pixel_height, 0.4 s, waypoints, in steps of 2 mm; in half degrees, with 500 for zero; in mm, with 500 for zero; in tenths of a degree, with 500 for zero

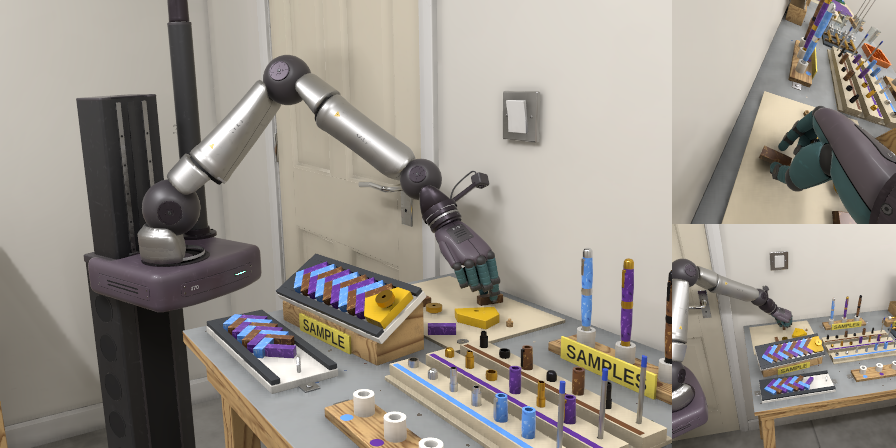R 253 407 1211, 28 96 9, 31 0 -95, 8, tips 15 30 124, 16 64 125, 7 44 74, -10 40 66, -22 39 59. Base. Camera 1295, -1 22 98, 100 4 0

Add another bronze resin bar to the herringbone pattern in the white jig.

R487294441500500500493t500505500i501493500m500500499l500500500 B500500500
